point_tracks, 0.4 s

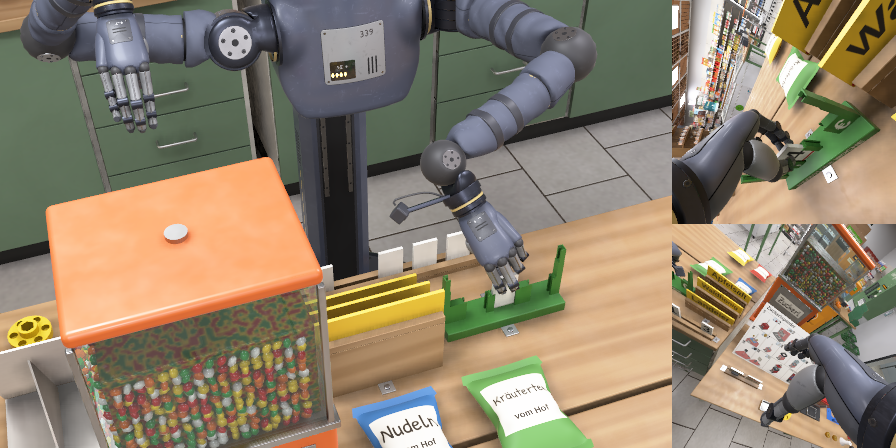R -300 -191 1393, 4 74 67, 27 64 -73, 96, tips 15 -12 123, 21 106 124, 4 106 125, -13 107 122, -28 104 102. L 274 92 1470, 43 61 66, -30 -59 75, 13, tips 15 -32 124, 24 -60 126, 6 -60 125, -10 -40 66, -21 -39 60. Base. Camera 2041, -4 -74 -67
0: (128.2, 32.5, 1.313)
1: (139.3, 81.3, 1.435)
2: (147.4, 121.1, 1.351)
3: (0.015, -0.012, 0.123)
4: (0.021, 0.106, 0.124)
5: (0.004, 0.106, 0.125)
6: (-0.013, 0.107, 0.122)
7: (-0.028, 0.104, 0.102)
10: (477.3, 234.6, 1.391)
11: (496.9, 272.3, 1.482)
12: (505.8, 285.0, 1.458)
13: (0.015, -0.032, 0.124)
14: (0.024, -0.060, 0.126)
15: (0.006, -0.060, 0.125)
16: (-0.010, -0.040, 0.066)
17: (-0.021, -0.039, 0.060)
base: (0.000, 0.000, 0.000)

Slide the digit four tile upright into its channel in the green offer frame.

0: (128.2, 32.4, 1.313)
1: (139.2, 81.3, 1.435)
2: (147.3, 121.1, 1.351)
10: (477.0, 235.2, 1.391)
11: (498.0, 274.9, 1.479)
12: (503.9, 283.4, 1.462)
13: (0.015, -0.037, 0.124)
14: (0.024, -0.055, 0.125)
15: (0.006, -0.052, 0.125)
